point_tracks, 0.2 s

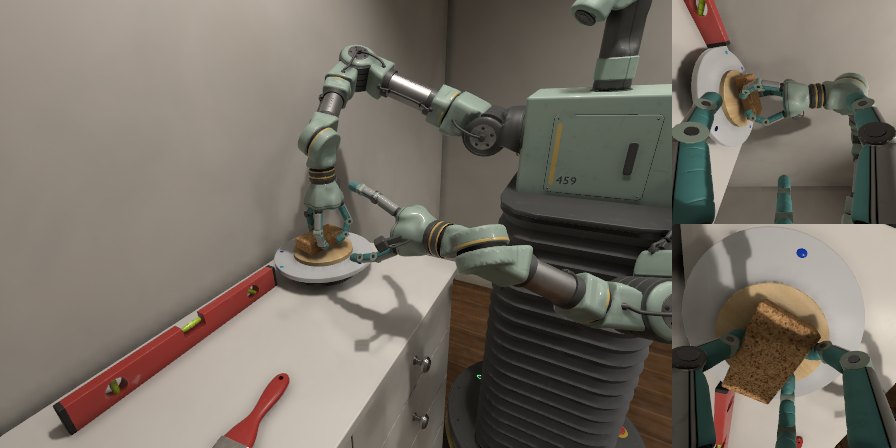R -22 36 869, 6 91 41, 66 27 -70, 58, tips 0 -54 146, 22 18 145, -21 18 144. L 70 -9 704, -62 -21 76, -42 -73 -54, 142, tips 0 82 147, 71 -41 147, -71 -41 147. Camera 471, -8 -91 -40
0: (322.3, 191.7, 0.820)
1: (316.2, 233.2, 0.897)
2: (336.5, 242.7, 0.842)
3: (0.000, -0.054, 0.146)
4: (0.022, 0.018, 0.145)
5: (-0.021, 0.018, 0.144)
10: (418.2, 232.0, 0.613)
11: (354.4, 186.6, 0.660)
12: (384.0, 246.6, 0.748)
13: (0.000, 0.082, 0.147)
14: (0.071, -0.041, 0.147)
15: (-0.071, -0.041, 0.147)

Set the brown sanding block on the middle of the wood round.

0: (322.5, 192.8, 0.821)
1: (318.2, 235.1, 0.892)
2: (334.7, 242.8, 0.848)
3: (0.000, -0.037, 0.145)
4: (0.015, 0.008, 0.141)
5: (-0.016, 0.006, 0.141)
10: (418.4, 232.1, 0.613)
11: (354.5, 186.6, 0.660)
12: (384.1, 246.7, 0.748)
